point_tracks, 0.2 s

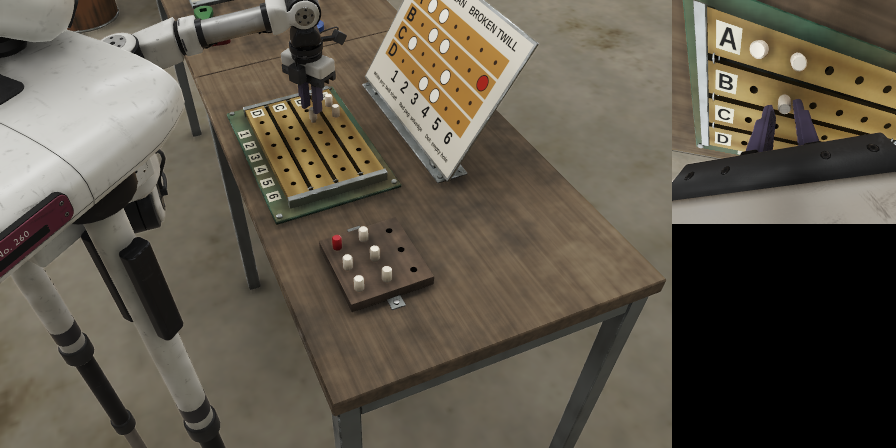R -54 -262 1371, 5 70 71, 77 42 -47, 24. Base. Camera 1722, -5 -70 -71
0: (306.1, 54.9, 1.286)
1: (303.2, 100.4, 1.381)
2: (318.2, 107.1, 1.361)
base: (0.000, 0.000, 0.000)

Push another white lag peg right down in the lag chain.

0: (305.9, 51.7, 1.281)
1: (302.9, 97.6, 1.376)
2: (318.1, 104.3, 1.355)
